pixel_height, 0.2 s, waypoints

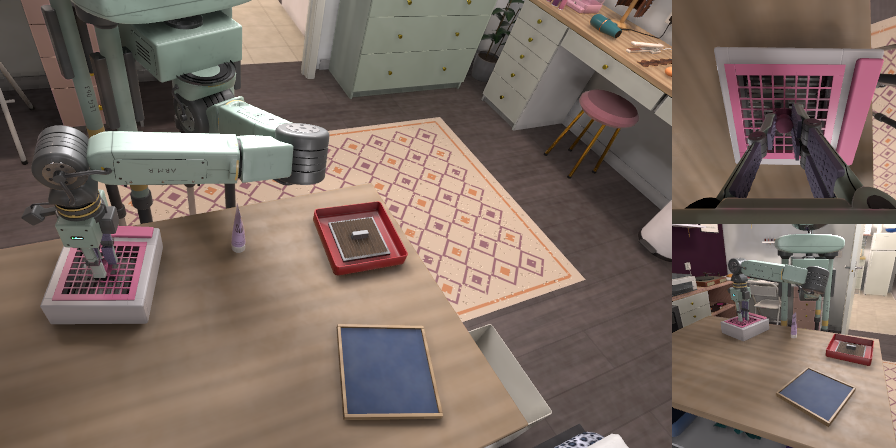R -316 706 491, 0 100 -1, -11 1 99, 19. Base. Camera 790, 12 73 67, 99 -16 0

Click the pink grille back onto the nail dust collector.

R100261086501501500481 B500500501
